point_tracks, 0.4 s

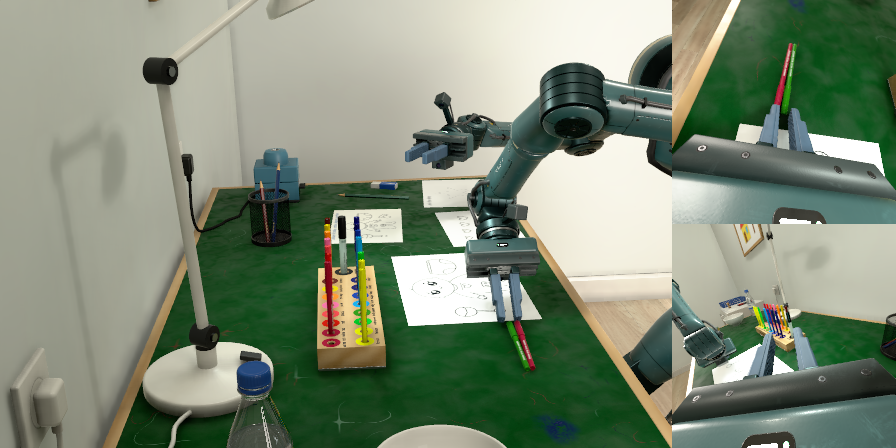R 156 -127 1613, -57 29 -77, -82 -15 55, 26. L 267 137 1320, 2 86 -51, -100 4 3, 14. Base. Camera 594, -4 -94 -33
0: (447.6, 141.6, 1.705)
1: (428.7, 156.9, 1.600)
2: (407.2, 154.3, 1.626)
10: (498.6, 243.9, 1.381)
11: (496.9, 312.2, 1.321)
12: (519.0, 311.3, 1.320)
base: (0.000, 0.000, 0.000)

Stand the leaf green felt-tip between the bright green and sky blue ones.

0: (447.6, 141.5, 1.705)
1: (428.7, 156.9, 1.600)
2: (407.2, 154.3, 1.625)
10: (500.3, 248.1, 1.363)
11: (498.6, 317.6, 1.303)
12: (521.1, 316.7, 1.302)
